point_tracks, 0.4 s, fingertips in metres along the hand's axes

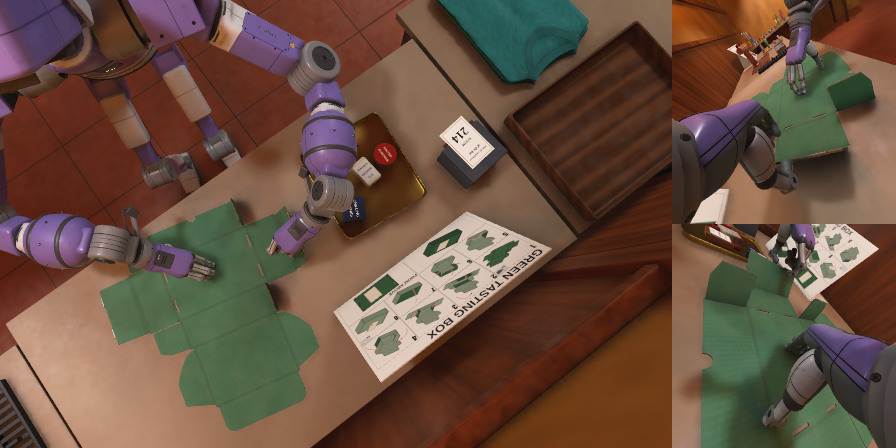R -363 90 1163, 2 17 99, 96 28 -7, 96, tips 15 -11 122, 21 106 124, 4 109 125, -13 107 122. L -109 38 1122, -7 22 97, 74 -64 20, 25, tips 17 -20 105, 16 -77 107, 6 -43 74, -10 -40 66. Base. Camera 1179, 0 -15 -99
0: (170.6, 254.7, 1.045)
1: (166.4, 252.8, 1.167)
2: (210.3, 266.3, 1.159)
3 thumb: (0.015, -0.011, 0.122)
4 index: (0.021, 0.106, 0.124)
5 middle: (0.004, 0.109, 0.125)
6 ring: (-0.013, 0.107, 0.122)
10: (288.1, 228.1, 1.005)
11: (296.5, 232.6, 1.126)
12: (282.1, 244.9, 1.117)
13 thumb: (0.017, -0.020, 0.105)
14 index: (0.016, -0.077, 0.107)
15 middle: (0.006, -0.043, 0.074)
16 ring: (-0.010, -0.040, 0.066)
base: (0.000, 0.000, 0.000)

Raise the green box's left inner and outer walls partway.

0: (172.4, 255.3, 1.055)
1: (168.4, 253.1, 1.176)
2: (209.4, 265.6, 1.172)
3 thumb: (0.016, -0.008, 0.123)
5 middle: (0.005, 0.101, 0.127)
10: (308.4, 219.6, 1.019)
11: (313.2, 226.1, 1.141)
12: (298.1, 238.8, 1.129)
13 thumb: (0.016, -0.017, 0.106)
